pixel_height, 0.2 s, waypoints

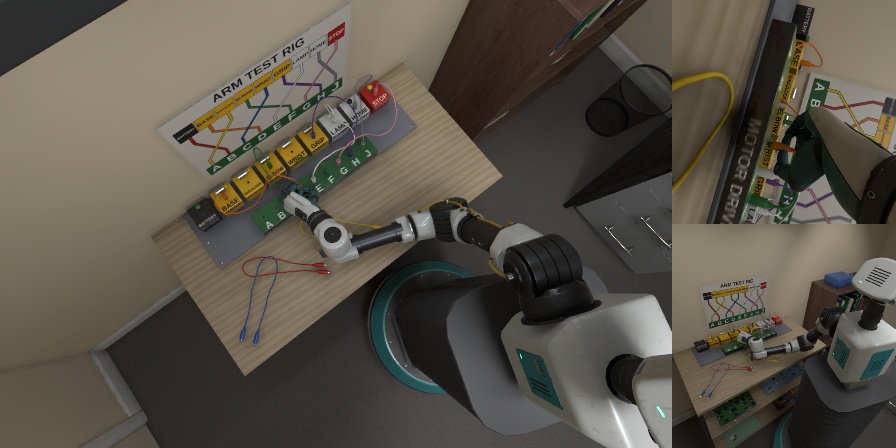R -92 1029 316, 4 45 89, -100 -6 7, 2, tips 17 34 107, 19 56 108, 7 45 63, -10 43 56, -22 42 51. Base. Camera 1096, 1 98 19, 100 -1 0

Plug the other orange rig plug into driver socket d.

R300183065500500500498t501505498i501495497m500499500r500500500l500500500 B500500500
